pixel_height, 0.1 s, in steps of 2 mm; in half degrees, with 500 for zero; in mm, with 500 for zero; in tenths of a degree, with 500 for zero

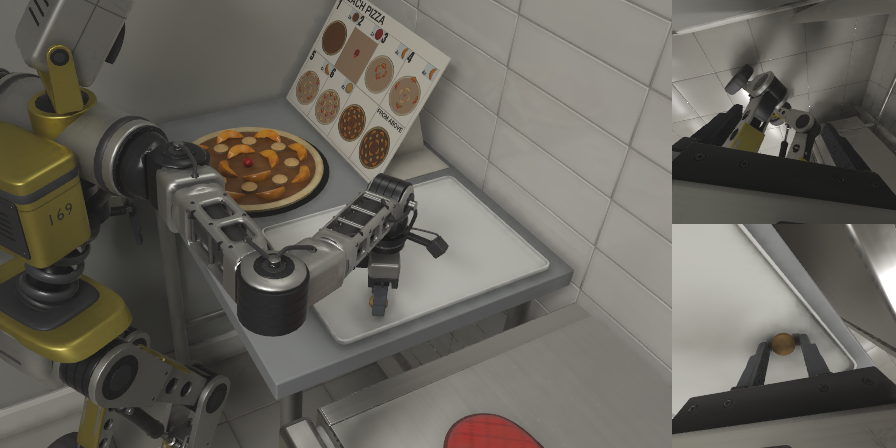R 108 844 881, 0 100 -1, -3 -1 -100, 43. L -450 1040 1236, 17 97 -17, 98 -16 8, 110. Base. Camera 1722, 3 62 79, 100 -4 0

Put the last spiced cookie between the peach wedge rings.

R377297439500500500496 B500500500
